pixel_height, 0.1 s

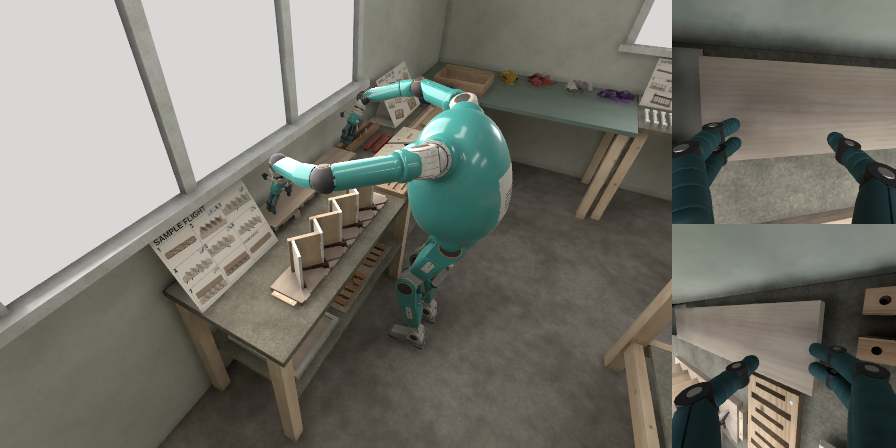R 37 951 1773, -42 81 -41, 34 56 76, 54, tips 0 -36 145, 12 35 147, -12 35 146. L -242 962 1262, -10 96 25, 55 -16 82, 95, tips 0 57 146, 12 -56 147, -12 -56 147. Base. Camera 1064, 0 65 76, 100 1 0

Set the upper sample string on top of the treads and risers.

R343139116t500500500i500500500m500500500 L280200105500500500501t500500500i500500500m500500500
